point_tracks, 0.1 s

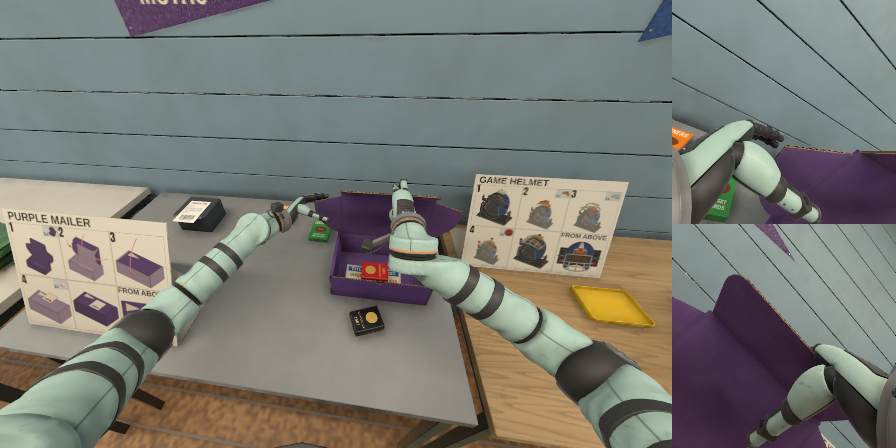R 144 -43 584, 11 3 99, 9 -100 2, 81, tips 13 -11 103, 17 89 104, 3 89 105. L -28 -46 680, 99 8 15, 6 67 -74, 81, tips 13 10 103, 18 -89 104, 3 -90 105. Base. Head 9 35. Camera 599, -2 -74 -67
0: (402.9, 198.7, 0.465)
1: (392.8, 226.1, 0.583)
2: (396.2, 184.7, 0.585)
3: (0.013, -0.011, 0.103)
4: (0.017, 0.089, 0.104)
5: (0.003, 0.089, 0.105)
10: (281.5, 202.8, 0.662)
11: (325.6, 218.2, 0.643)
12: (324.4, 196.0, 0.717)
13: (0.013, 0.010, 0.103)
14: (0.018, -0.089, 0.104)
15: (0.003, -0.090, 0.105)
base: (0.000, 0.000, 0.000)
head: (0.158, 0.611)

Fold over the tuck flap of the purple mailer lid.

0: (400.9, 213.0, 0.481)
1: (391.9, 228.6, 0.606)
2: (395.9, 188.2, 0.592)
10: (281.9, 202.6, 0.665)
11: (325.8, 218.0, 0.646)
12: (324.7, 196.0, 0.720)
13: (0.012, 0.011, 0.103)
15: (0.003, -0.089, 0.105)
